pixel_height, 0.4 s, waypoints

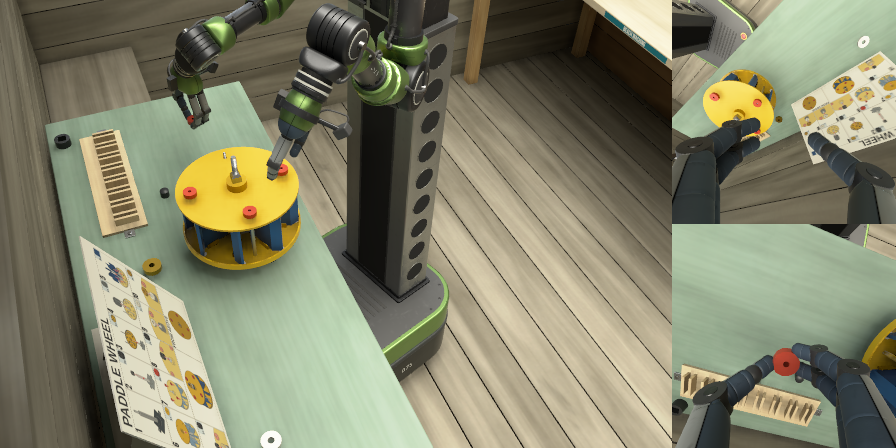R -350 1079 1421, -1 100 0, 71 1 -71, 17, tips 0 -17 144, 12 17 146, -12 18 146. L -96 800 941, -32 94 12, -35 0 -94, 51, tips 0 35 145, 12 -34 146, -12 -33 147. Base. Camera 1230, 0 71 70, 100 1 0

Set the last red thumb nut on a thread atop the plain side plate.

R207128200499439498485t500516494i500486495m500486495 L280158429500500500501t500500500i500500500m500499500 B500500500
